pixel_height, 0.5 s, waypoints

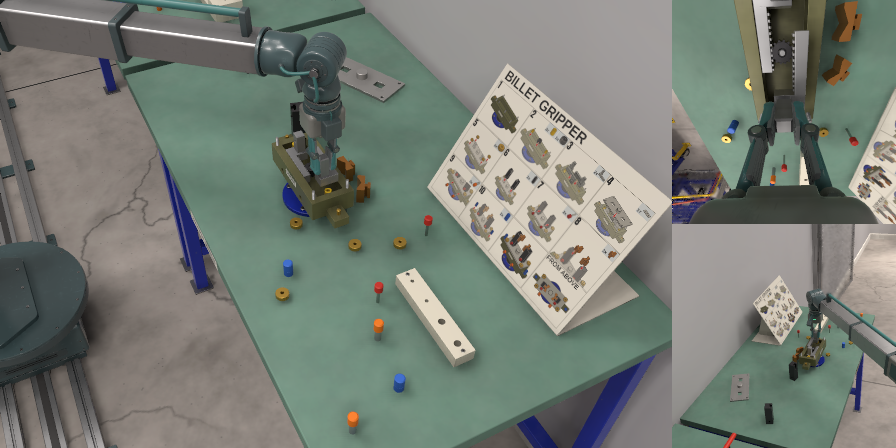R -21 890 999, 0 100 -1, 90 1 44, 18. Base. Camera 1027, 0 73 69, 100 0 0

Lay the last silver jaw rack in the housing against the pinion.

R322166127500500500491
